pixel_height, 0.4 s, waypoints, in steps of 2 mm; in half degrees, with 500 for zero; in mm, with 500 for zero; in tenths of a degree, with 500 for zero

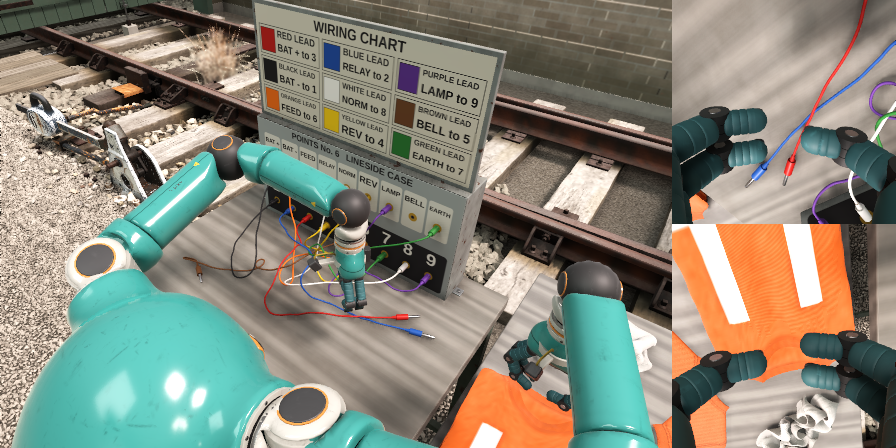R 335 671 426, 0 100 -1, -66 0 75, 21, tips 0 -20 129, 12 18 131, -12 19 130. L 34 731 682, 1 100 0, -24 0 97, 21, tips 0 20 130, 12 -19 131, -12 -18 130. Base. Camera 1705, 1 62 79, 100 -1 0

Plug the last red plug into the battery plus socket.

R538390517500500500499t500500501i500501500m500501500 L384309461499515501501t500500500i500500500m500500500 B500500500
